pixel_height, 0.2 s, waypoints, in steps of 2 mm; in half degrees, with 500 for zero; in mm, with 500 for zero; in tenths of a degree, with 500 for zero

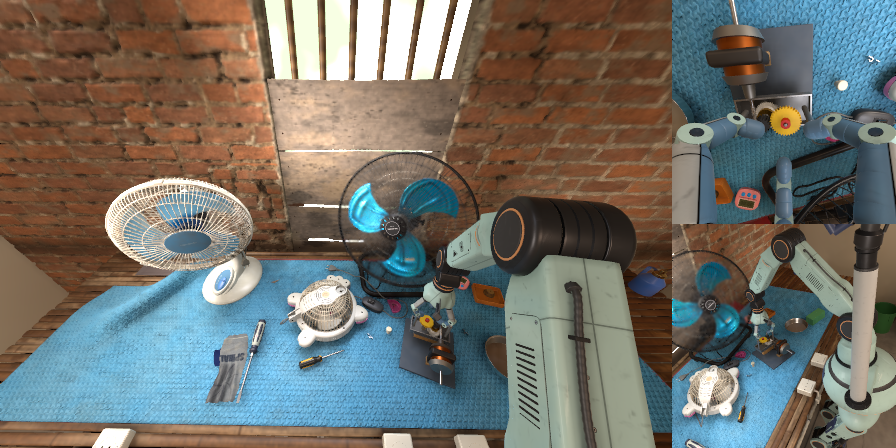R 321 704 420, -1 100 -4, -57 2 82, 47, tips 0 -31 133, 27 15 132, -27 15 132. Base. Camera 1569, 0 60 80, 100 0 0

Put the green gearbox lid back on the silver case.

R439313442500500500501t500500500i500500500m501500500 B500500500
